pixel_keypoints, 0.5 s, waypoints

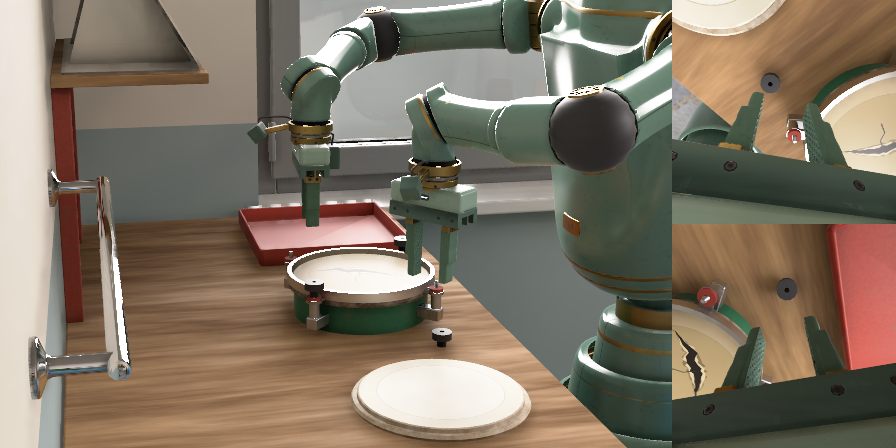R -41 -15 1780, -1 96 28, -15 -28 95, 40. L 128 62 1506, -2 96 27, -78 -19 60, 40. Base. Camera 583, 0 -96 -28

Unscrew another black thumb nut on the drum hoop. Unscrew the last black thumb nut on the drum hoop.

R518371487503486493531476482 L535425505535543511533563497 B500500500
